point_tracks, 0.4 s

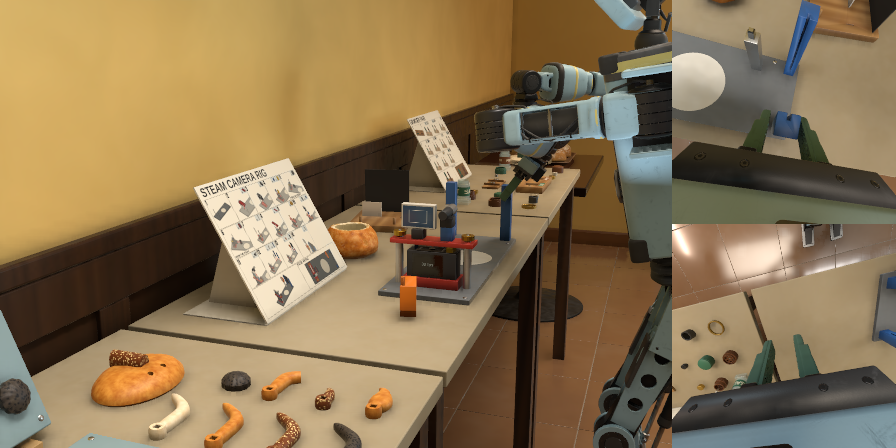R 554 -212 2313, 0 97 22, -38 21 -90, 27. L 452 -79 2064, -52 76 40, 37 -22 90, 37. Base. Camera 1376, -2 -97 -22
0: (523.3, 111.4, 2.286)
1: (522.5, 151.0, 2.334)
2: (519.9, 153.0, 2.291)
10: (533.2, 157.5, 2.016)
11: (507.0, 191.3, 2.090)
12: (503.3, 195.2, 2.038)
base: (0.000, 0.000, 0.000)

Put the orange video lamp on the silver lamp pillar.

0: (523.3, 111.4, 2.286)
1: (522.4, 151.0, 2.334)
2: (519.8, 153.0, 2.292)
10: (533.5, 146.0, 2.010)
11: (507.2, 180.3, 2.083)
12: (503.5, 184.0, 2.031)
